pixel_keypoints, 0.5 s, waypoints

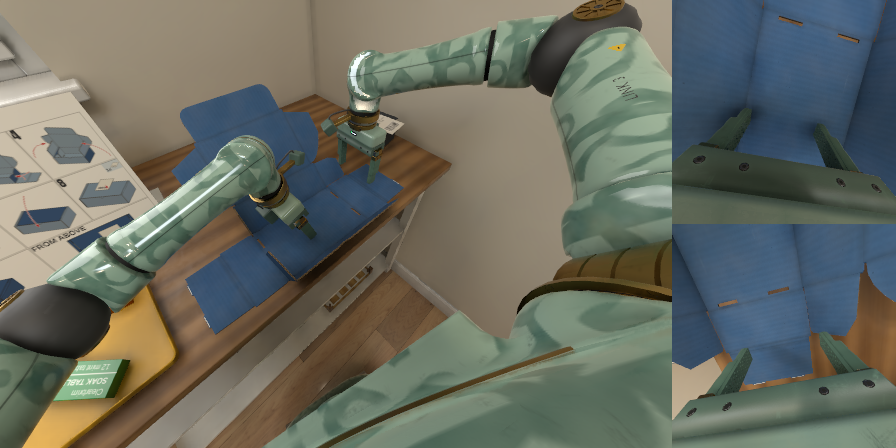R 53 -147 590, -3 62 78, -68 -59 44, 94. L -89 -6 531, 23 41 88, 68 58 -45, 88. Base. Camera 1241, 0 -60 -80

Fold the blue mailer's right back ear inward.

R522336565528415566500384551 L439464527476521524450482521 B500500500
